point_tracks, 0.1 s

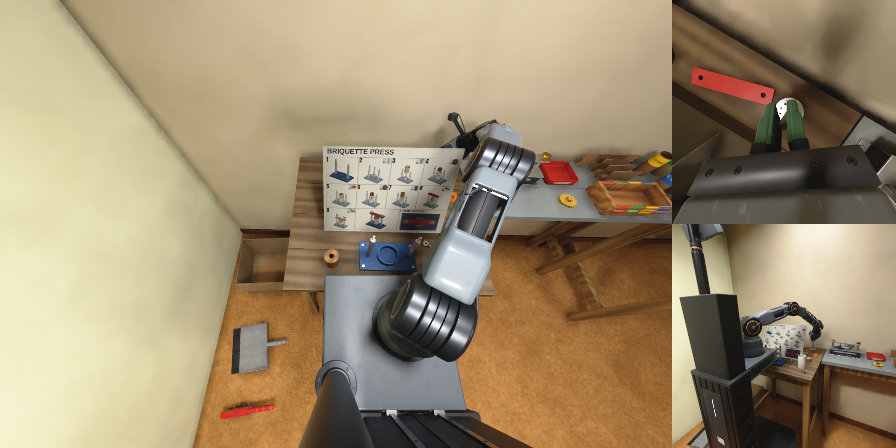R 401 -273 902, -34 0 94, 79 -54 28, 11. Base. Head 0 62. Camera 1593, 0 -47 -88
0: (466.9, 141.6, 0.789)
1: (437.1, 153.6, 0.898)
2: (442.5, 149.9, 0.907)
base: (0.000, 0.000, 0.000)
head: (0.000, 1.080)

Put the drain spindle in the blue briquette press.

0: (472.1, 136.4, 0.766)
1: (441.2, 149.1, 0.875)
2: (445.9, 145.9, 0.882)
head: (-0.001, 1.078)
